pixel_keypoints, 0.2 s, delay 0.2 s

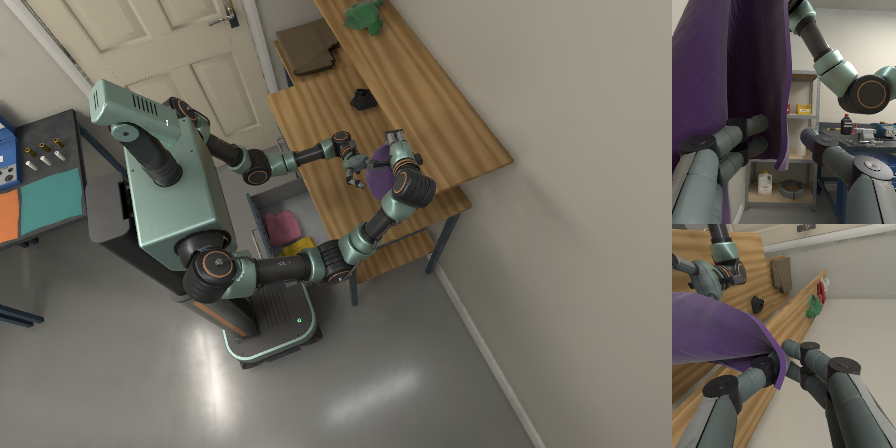R 147 -218 1004, -8 -61 79, -14 -78 -61, 0, tips 0 -7 146, 12 6 148, -12 5 147. L 104 -131 1205, 34 64 -68, -92 38 -11, 31, tips 0 24 145, 12 -23 147, -12 -23 147. Base. Camera 2148, -6 -44 -90

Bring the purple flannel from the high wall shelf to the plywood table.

R565407500t500525485i500479489m500481490 L518406499528440499537434498t500491500i500509500m500510500 B500500500
